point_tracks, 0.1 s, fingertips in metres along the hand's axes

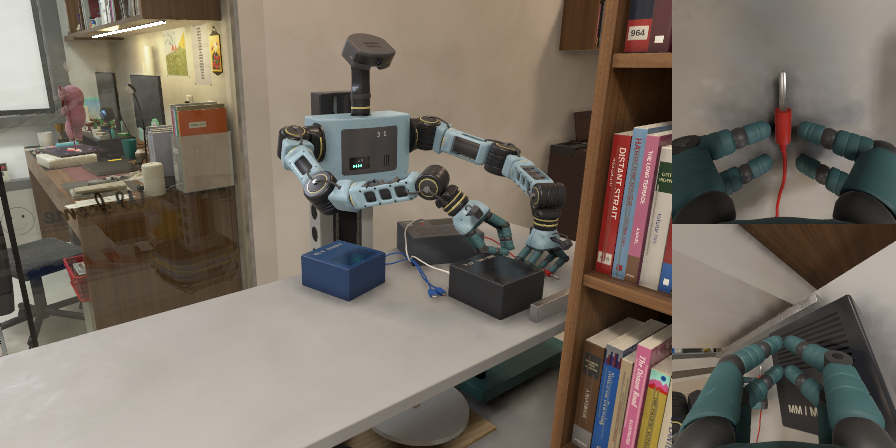R 383 55 1205, 73 68 -2, -68 73 -5, 0, tips 19 -8 131, 19 8 131, -19 8 131, -19 -8 131. L 550 138 1417, 2 95 30, -94 12 -33, 22, tips 19 19 109, 19 -19 109, -19 -19 109, -19 19 109. Base. Camera 559, -2 -95 -30
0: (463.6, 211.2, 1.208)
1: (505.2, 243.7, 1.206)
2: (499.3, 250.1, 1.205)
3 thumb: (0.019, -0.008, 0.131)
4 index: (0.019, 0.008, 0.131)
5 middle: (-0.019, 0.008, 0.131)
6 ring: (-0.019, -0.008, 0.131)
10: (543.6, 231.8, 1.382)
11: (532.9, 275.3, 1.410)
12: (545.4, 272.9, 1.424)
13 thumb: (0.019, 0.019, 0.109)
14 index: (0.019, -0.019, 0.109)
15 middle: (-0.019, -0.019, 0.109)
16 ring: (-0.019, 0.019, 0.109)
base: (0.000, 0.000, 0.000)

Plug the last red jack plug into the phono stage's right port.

0: (463.9, 211.3, 1.208)
1: (505.4, 243.9, 1.206)
2: (499.5, 250.3, 1.205)
5 middle: (-0.019, 0.008, 0.130)
10: (543.5, 232.4, 1.382)
11: (534.0, 275.7, 1.412)
12: (544.2, 273.8, 1.424)
13 thumb: (0.019, 0.014, 0.109)
14 index: (0.019, -0.015, 0.109)
15 middle: (-0.019, -0.015, 0.109)
16 ring: (-0.019, 0.015, 0.109)
